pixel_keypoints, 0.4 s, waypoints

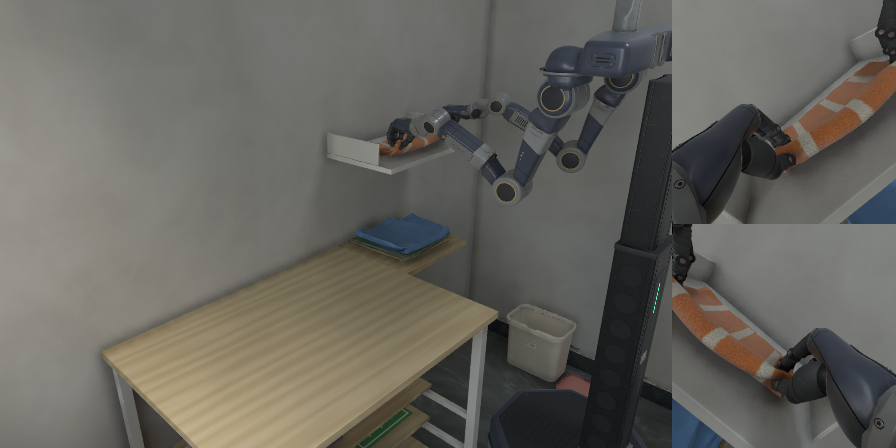R 376 -340 2057, -43 67 60, -74 -65 20, 5, tips 17 33 125, 22 52 126, 9 54 127, -12 47 122, -28 87 110. L 217 -276 1921, -24 60 76, 44 77 -47, 3, tips 15 -34 125, 21 -52 126, 6 -52 127, -13 -47 122, -28 -49 109. Base. Camera 1735, -3 -92 -39

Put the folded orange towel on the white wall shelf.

R619325500605367500601364499t505543476i497475487m496486492r500500499l501501499 L575344501565387501563383498t505456476i497526487m499516491r500500500l500500500 B500500500
